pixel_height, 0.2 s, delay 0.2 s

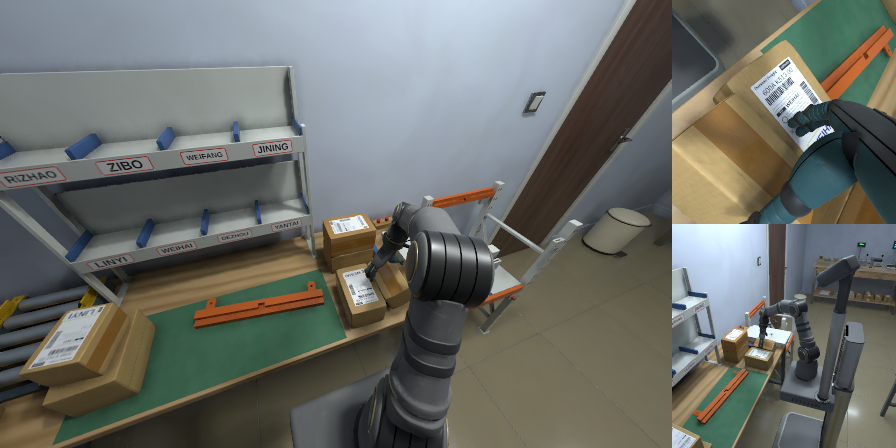R 162 569 464, 34 92 18, -89 38 -27, 81, tips 13 -16 100, 18 95 101, 3 96 102. Base. Camera 711, 0 63 78, 100 0 0

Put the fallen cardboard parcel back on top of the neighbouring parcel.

R386273126499499500500t500501500i500499501m500500500 B500500500
